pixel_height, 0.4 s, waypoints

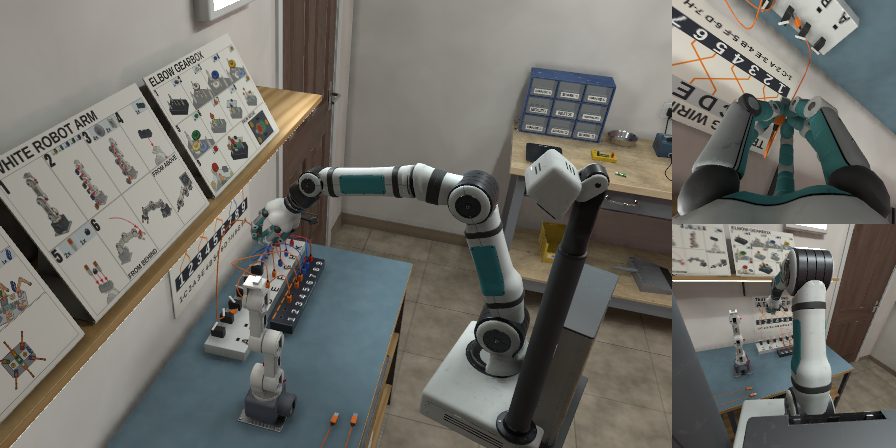R -165 902 1361, -58 80 17, -50 -18 -85, 11, tips 0 -12 145, 10 -3 144, 7 10 144, -6 15 146, -15 -10 146. Base. Camera 1289, 3 53 85, 100 -5 0

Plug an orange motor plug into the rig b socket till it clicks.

R260230399502500505489t500500500i497501499m499498499r500492497l504506497 B500500500
